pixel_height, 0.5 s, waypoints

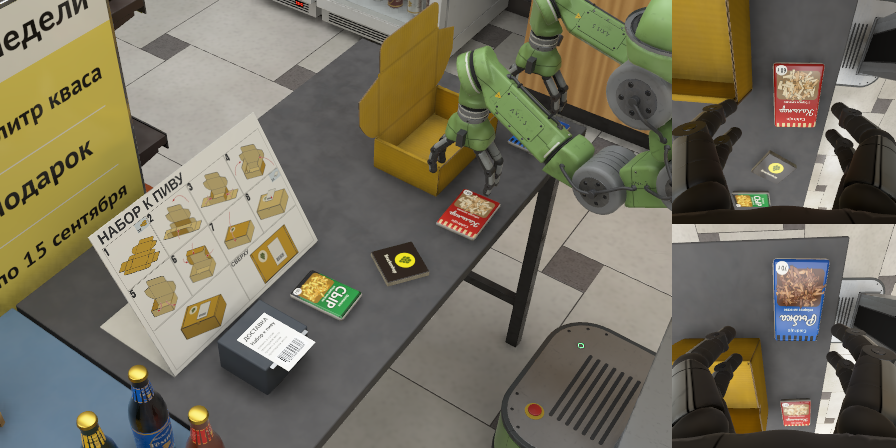R 441 1190 1613, -1 100 0, 81 1 -59, 107, tips 18 -62 147, 18 61 147, -18 61 147, -18 -61 147. L 266 1191 1367, -1 100 0, 83 1 -56, 106, tips 18 61 147, 18 -61 147, -18 -61 147, -18 61 147. Base. Camera 1298, 0 70 71, 100 0 0

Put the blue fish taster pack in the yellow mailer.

R544103098500500499501t500500500i500500500m500500500r500500500 L472182098499500499501t500500500i500500500m500500500r500500500 B500500500
